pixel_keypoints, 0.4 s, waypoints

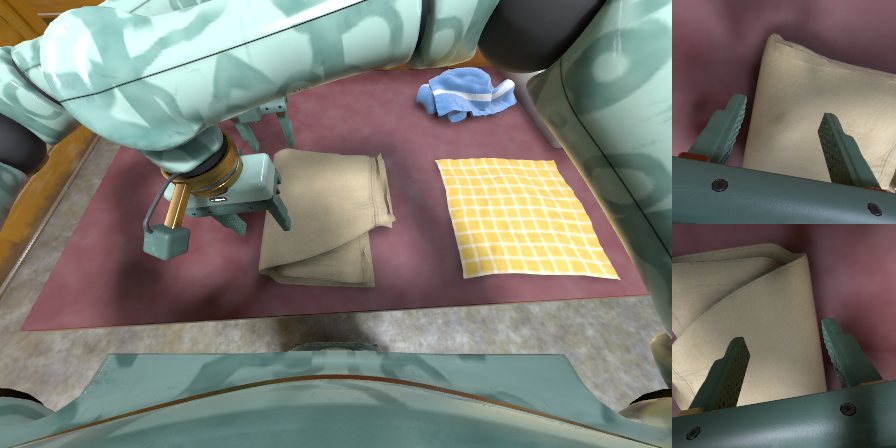R -114 1 345, 12 45 88, -99 10 9, 62. L -123 -159 433, 12 46 88, 99 -9 -8, 62. Base. Head 0 62. Camera 405, 0 -47 -88

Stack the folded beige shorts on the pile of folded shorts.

R402478736457525671413530668 L420344681461411641425417639 B500500500
